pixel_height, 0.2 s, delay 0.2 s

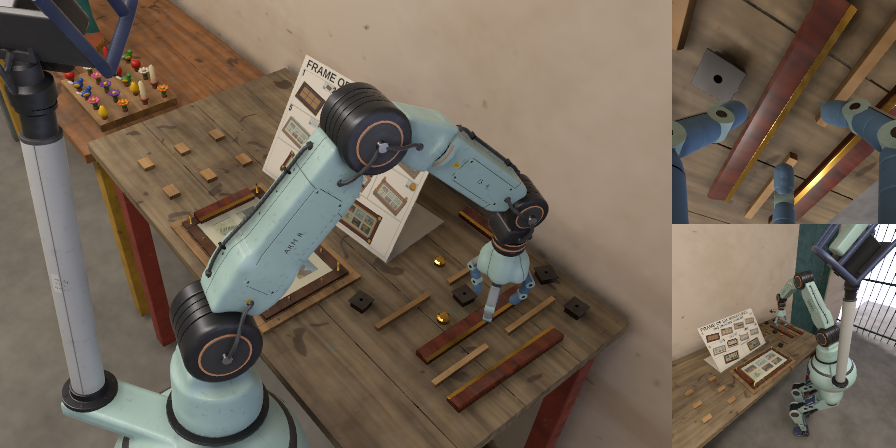R 314 1012 857, 0 100 0, 61 0 -80, 64, tips 0 -40 147, 35 20 147, -34 20 147. Base. Camera 1075, 1 69 72, 100 -1 0

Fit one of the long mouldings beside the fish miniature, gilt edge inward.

R478320023500500500501t500500500i500500500m500500500 B500500500
